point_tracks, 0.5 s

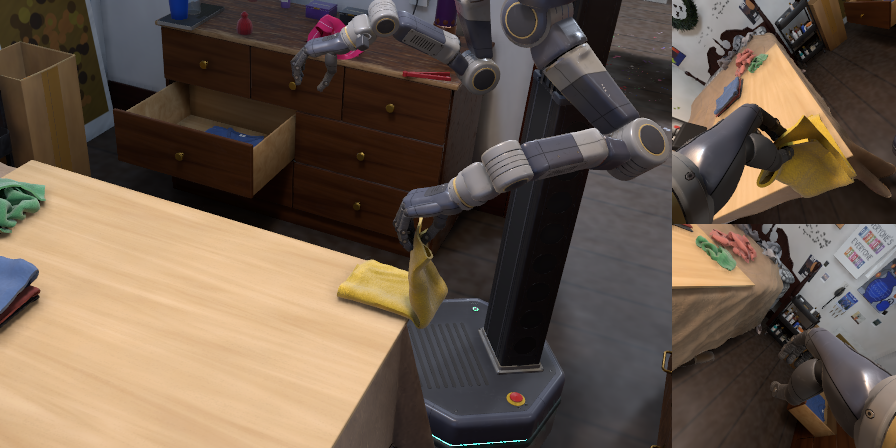R -62 -342 1916, -30 78 55, -94 -32 -6, 39, tips 15 20 124, 22 74 126, 4 74 125, -13 75 122, -28 77 109. L 147 28 1438, -16 81 57, 91 34 -24, 3, tips 15 -37 124, 20 -55 125, 4 -57 124, -13 -51 122, -27 -53 109. Base. Camera 943, 5 -84 -54
0: (323.8, 36.3, 1.850)
1: (320.7, 85.6, 1.918)
2: (297.5, 77.4, 1.914)
3: (0.015, 0.020, 0.124)
4: (0.022, 0.074, 0.126)
5: (0.004, 0.074, 0.125)
6: (-0.013, 0.075, 0.122)
7: (-0.028, 0.077, 0.109)
10: (431.0, 182.9, 1.369)
11: (422.2, 240.5, 1.435)
12: (410.1, 235.9, 1.441)
13: (0.015, -0.037, 0.124)
14: (0.020, -0.055, 0.125)
15: (0.004, -0.057, 0.124)
16: (-0.013, -0.051, 0.122)
17: (-0.027, -0.053, 0.109)
base: (0.000, 0.000, 0.000)

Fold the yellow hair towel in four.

0: (323.8, 36.4, 1.851)
1: (320.7, 85.7, 1.918)
2: (297.5, 77.6, 1.914)
4: (0.021, 0.074, 0.126)
5: (0.004, 0.075, 0.125)
6: (-0.013, 0.074, 0.122)
7: (-0.027, 0.077, 0.109)
10: (399.7, 193.8, 1.406)
11: (398.7, 250.9, 1.468)
12: (388.5, 248.0, 1.474)
13: (0.017, -0.053, 0.118)
14: (0.020, -0.047, 0.122)
15: (0.004, -0.053, 0.123)
16: (-0.013, -0.052, 0.122)
base: (0.000, 0.000, -0.001)
